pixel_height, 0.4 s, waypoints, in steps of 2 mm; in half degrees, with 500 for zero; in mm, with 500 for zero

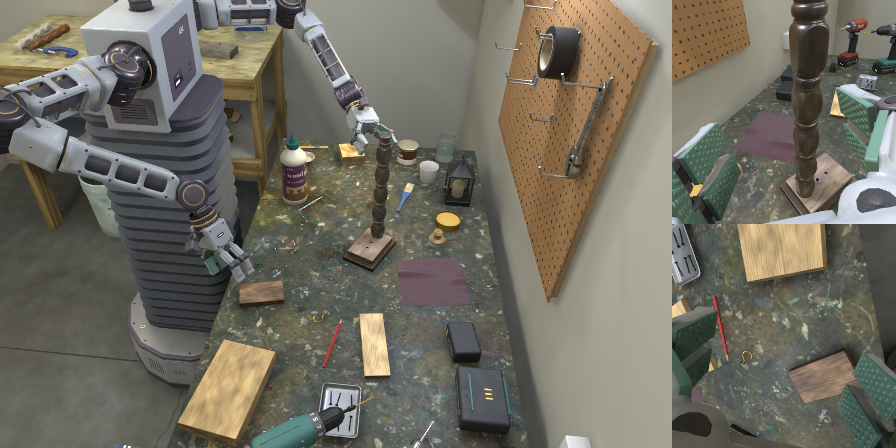R -247 915 928, 35 91 -21, -68 40 62, 109. L 136 812 1367, 37 30 -88, -87 -21 -45, 94. Camera 1914, 1 63 78, 100 -1 0

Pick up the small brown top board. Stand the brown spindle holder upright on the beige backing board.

R248273465522536509497 L378152542487519483500
